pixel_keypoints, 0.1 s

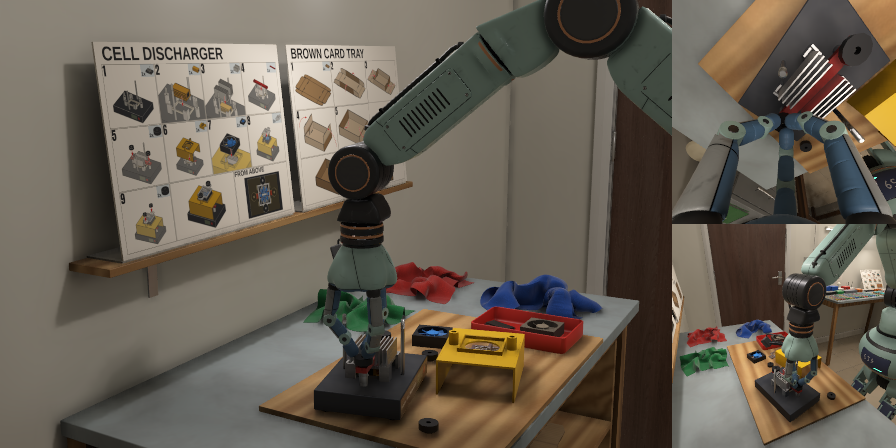R 37 173 1155, 1 98 20, 99 2 -15, 7, tips 0 -13 147, 11 4 146, -7 8 146. Base. Camera 495, -1 -98 -20

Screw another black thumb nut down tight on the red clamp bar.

R525554498510677499541678496i505513505m482495505 B500500500
